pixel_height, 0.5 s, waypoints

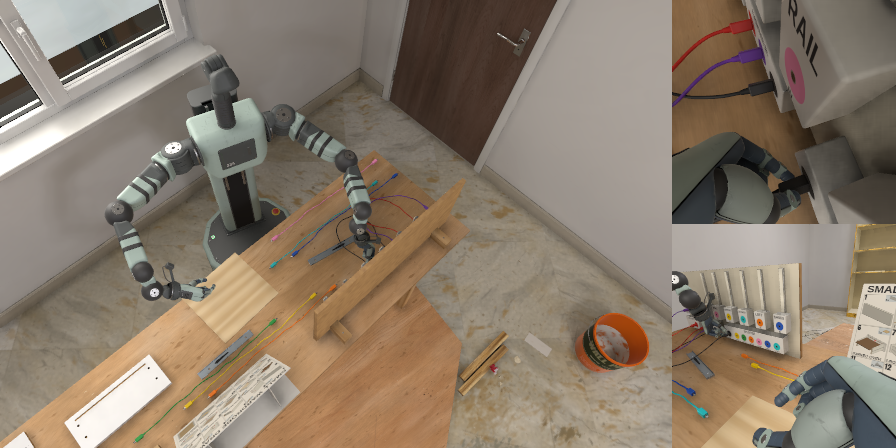R -383 1691 667, 44 62 65, 83 -1 -55, 15, tips 13 20 104, 13 59 105, 5 37 62, -8 34 55. L 220 1832 815, 4 62 -79, -43 -70 -57, 0, tips 9 -37 103, 13 -56 106, 6 -38 52, -8 -36 47. Base. Camera 1892, 4 88 48, 100 -5 0

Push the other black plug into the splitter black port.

R208283201500500500501t500500500i500501500m500499500r500500500 L367258085497506498505t500509501i500494499m500500502r500500501 B500500500
